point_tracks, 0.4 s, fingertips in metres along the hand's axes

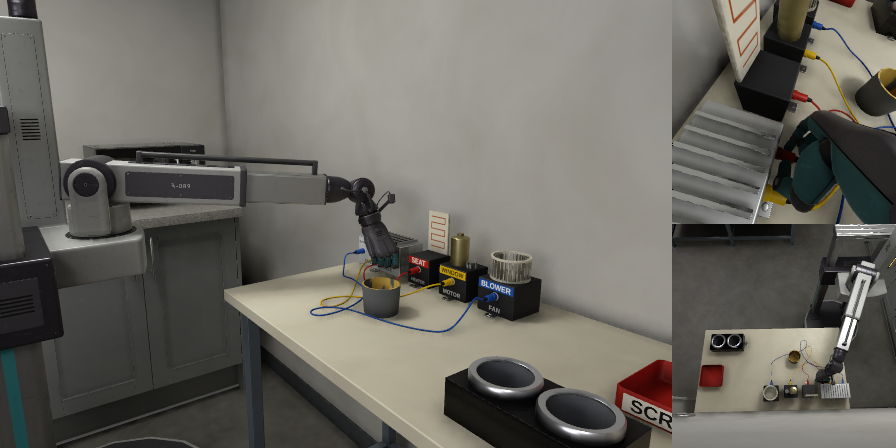R 147 117 1410, 12 75 66, 39 57 -72, 0, tips 15 36 103, 18 63 104, 7 32 70, -8 29 64, -17 31 56. Base. Camera 1297, -1 -98 -21
0: (384.4, 233.2, 1.331)
1: (385.0, 261.8, 1.417)
2: (388.2, 266.3, 1.402)
3 thumb: (0.015, 0.036, 0.103)
4 index: (0.018, 0.063, 0.104)
5 middle: (0.007, 0.032, 0.070)
6 ring: (-0.008, 0.029, 0.064)
7 little: (-0.017, 0.031, 0.056)
base: (0.000, 0.000, 0.000)

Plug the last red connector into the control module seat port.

0: (383.6, 231.3, 1.328)
1: (383.8, 259.6, 1.415)
2: (387.8, 265.1, 1.398)
3 thumb: (0.016, 0.029, 0.103)
4 index: (0.018, 0.067, 0.105)
5 middle: (0.007, 0.034, 0.082)
6 ring: (-0.008, 0.029, 0.071)
7 little: (-0.017, 0.031, 0.063)
